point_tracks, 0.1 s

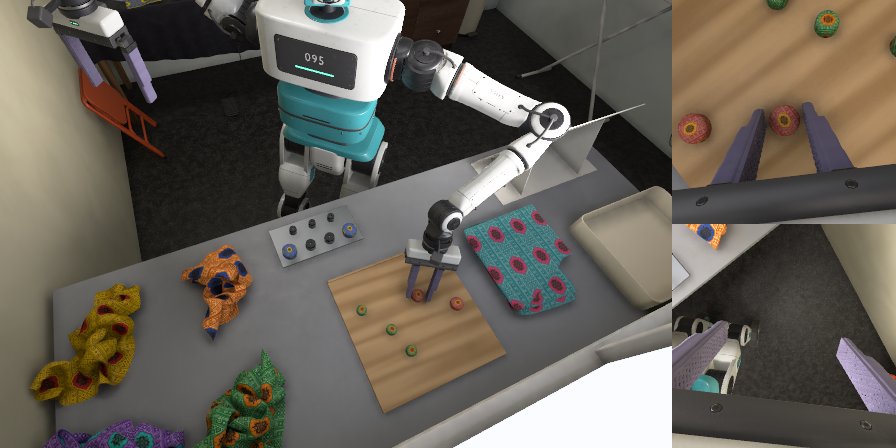R -466 -299 779, -5 52 85, -94 -31 14, 128. L 227 193 980, -10 82 57, -99 -16 4, 43. Base. Camera 954, 5 -52 -85
0: (92.1, 32.3, 0.677)
1: (151.0, 94.8, 0.769)
2: (92.8, 77.4, 0.790)
10: (428.8, 260.0, 0.912)
11: (406.3, 291.3, 0.982)
12: (429.2, 295.0, 0.979)
base: (0.000, 0.000, 0.000)

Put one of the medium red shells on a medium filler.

0: (92.1, 32.4, 0.677)
1: (150.9, 94.9, 0.769)
2: (92.8, 77.5, 0.790)
10: (428.7, 260.0, 0.912)
11: (408.4, 291.6, 0.982)
12: (426.9, 294.6, 0.979)
